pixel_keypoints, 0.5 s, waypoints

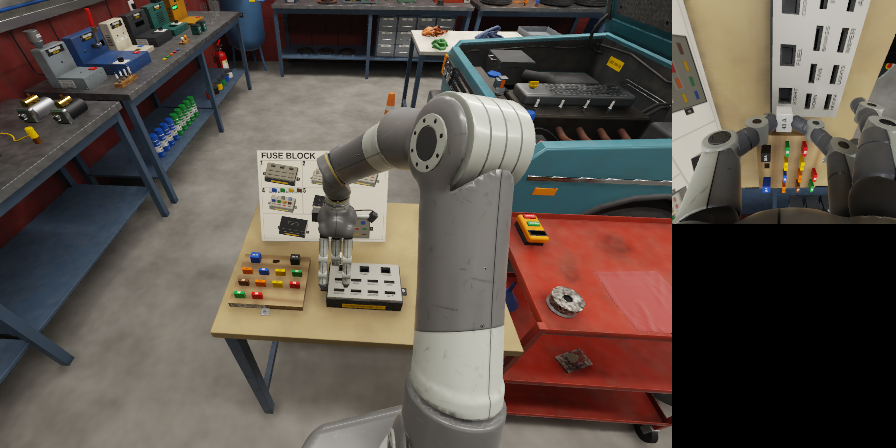R 2 83 889, -1 75 66, -6 66 -75, 15, tips 0 -20 175, 30 95 176, 0 18 177, -30 108 170. Camera 790, 0 -72 -70

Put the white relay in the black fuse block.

R507501506507544499506552511t500520491i500500500m500467484r500500500
